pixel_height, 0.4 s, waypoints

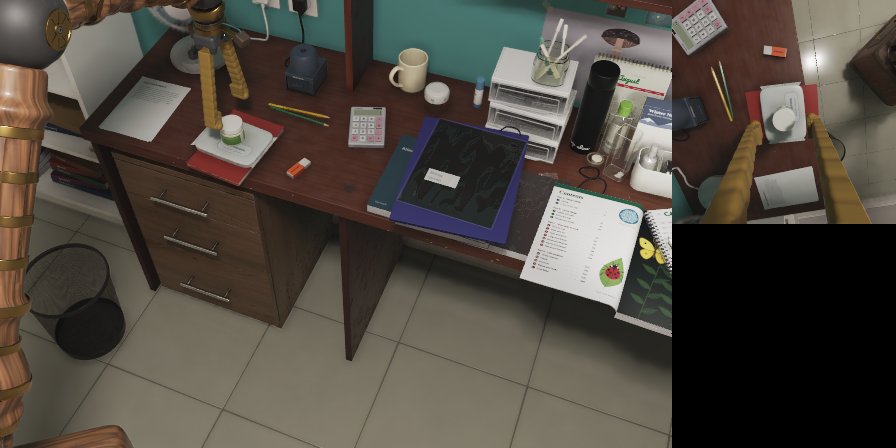R -291 1142 1289, 0 100 1, -45 1 -89, 92. Camera 1276, -3 77 63, 100 4 0

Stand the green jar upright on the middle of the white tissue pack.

R222085195500500500548
